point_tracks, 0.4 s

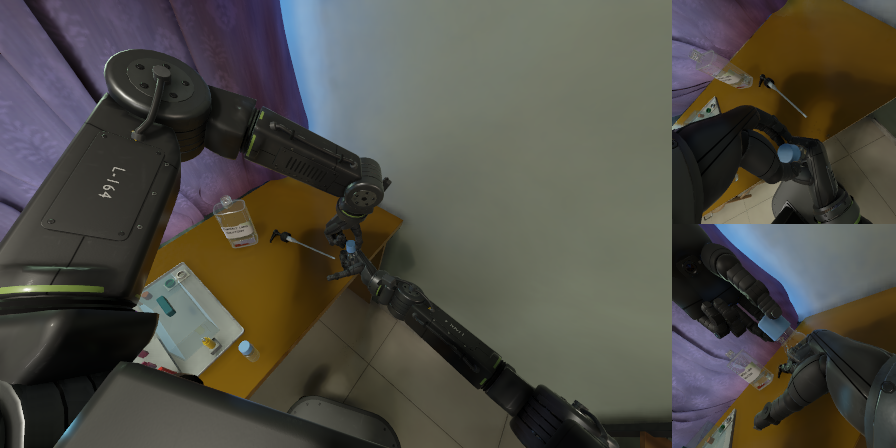R -10 94 620, -100 -1 7, 6 -75 66, 29, tips 13 -12 103, 17 31 57, 5 29 56, -10 26 50, -19 32 46. L 35 49 581, 31 79 53, 76 13 -64, 30, tips 12 -18 104, 20 -61 105, 5 -61 105, -9 -34 55, -18 -33 50. Base. Head 14 49. Camera 1398, 0 -66 -75
0: (378.0, 260.4, 0.611)
1: (330.5, 267.4, 0.603)
2: (331.8, 251.4, 0.636)
3: (0.013, -0.012, 0.103)
4: (0.017, 0.031, 0.057)
5: (0.005, 0.029, 0.056)
6: (-0.010, 0.026, 0.050)
7: (-0.019, 0.032, 0.046)
10: (334.2, 201.7, 0.517)
11: (358.1, 245.1, 0.565)
12: (341.5, 241.4, 0.597)
13: (0.012, -0.018, 0.104)
14: (0.020, -0.061, 0.105)
15: (0.005, -0.061, 0.105)
16: (-0.009, -0.034, 0.055)
17: (-0.018, -0.033, 0.050)
base: (0.000, 0.000, 0.000)
head: (0.251, 0.849)

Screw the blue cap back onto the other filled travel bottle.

0: (378.2, 260.3, 0.611)
1: (330.6, 267.9, 0.602)
2: (332.0, 250.9, 0.637)
4: (0.017, 0.033, 0.053)
5: (0.005, 0.033, 0.053)
6: (-0.010, 0.029, 0.046)
7: (-0.018, 0.032, 0.046)
10: (336.1, 200.8, 0.518)
11: (353.7, 245.1, 0.570)
12: (346.3, 242.2, 0.588)
13: (0.013, -0.028, 0.103)
14: (0.020, -0.053, 0.104)
15: (0.006, -0.053, 0.104)
16: (-0.009, -0.034, 0.054)
17: (-0.018, -0.033, 0.049)
head: (0.248, 0.848)
